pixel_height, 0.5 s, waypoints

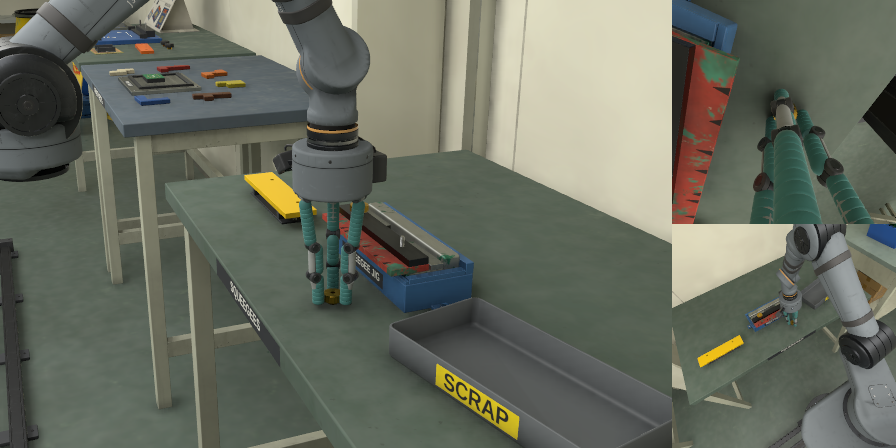R -3 449 964, 0 100 0, -3 0 -100, 25. Base. Camera 467, 0 35 94, 100 0 0

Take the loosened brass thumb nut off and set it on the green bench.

R331291017500500500511 B500500500
